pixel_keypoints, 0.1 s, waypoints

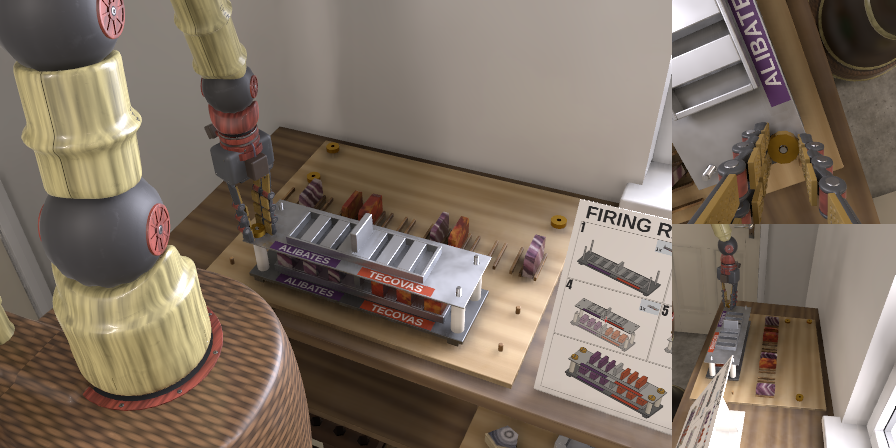R -140 3 1321, 8 77 63, -73 48 -49, 27. Base. Camera 956, -8 -77 -63

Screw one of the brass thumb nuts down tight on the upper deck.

R408418500425499493414503508 B501500500
